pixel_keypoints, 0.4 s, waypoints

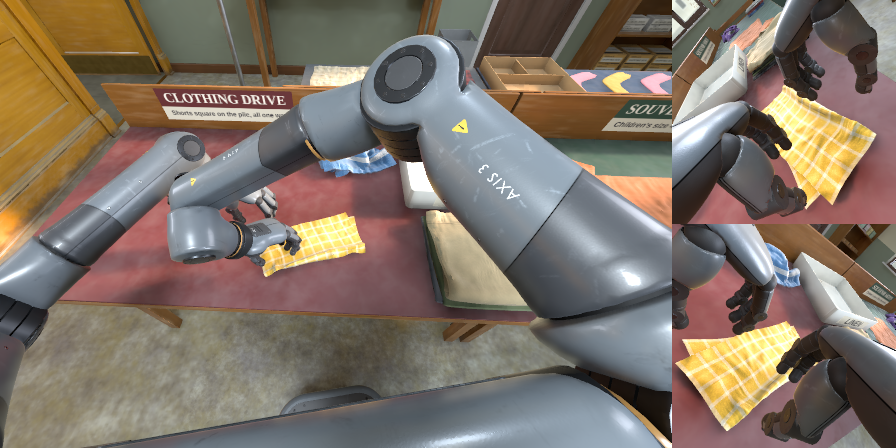R -144 63 600, 1 59 81, 70 -58 41, 48, tips 17 15 124, 26 79 125, 6 79 124, -15 79 121. L -204 -14 664, 1 61 80, -100 6 -3, 47, tips 17 -15 124, 26 -78 125, 6 -79 125, -15 -79 121. Base. Head -8 53. Camera 621, 0 -60 -80

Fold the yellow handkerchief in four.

R407496517408554517437529512t500500500i500500500m500500500r500500500 L405440517405489522433494506t500500500i500500500m500500500r500500500 B500500500 E499500
